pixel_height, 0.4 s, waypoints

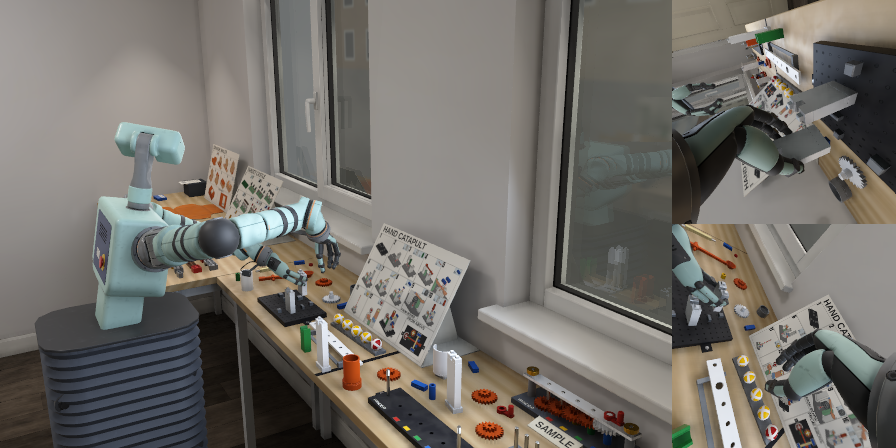R -44 599 1689, 0 100 0, 54 0 84, 25, tips 13 20 105, 17 58 106, 3 58 105. L -135 708 1892, 73 55 41, -48 -1 88, 36, tips 11 -16 106, 21 -63 105, 3 -64 104. Base. Camera 816, -1 27 96, 100 3 0

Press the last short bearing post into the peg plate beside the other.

R326266217t500500499i500500500m500500500 L299287087499500500485t501487498i499505499m500506499 B500500500
